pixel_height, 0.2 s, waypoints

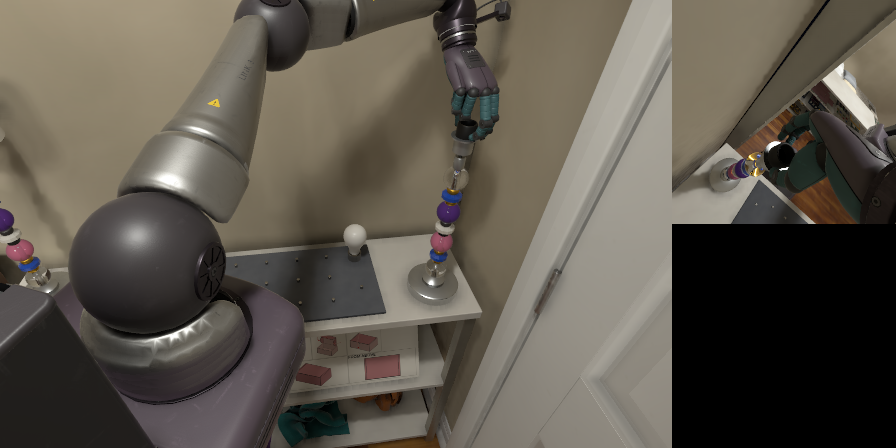R 244 328 678, 0 100 0, 33 1 -94, 42, tips 14 18 124, 24 75 125, 5 75 126, -10 42 58, -22 40 53. Base. Camera 765, 0 64 77, 100 0 0

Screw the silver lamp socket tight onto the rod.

R467125438500399499502t500499500i500501500m501500500r500498506l501498505 B500500501
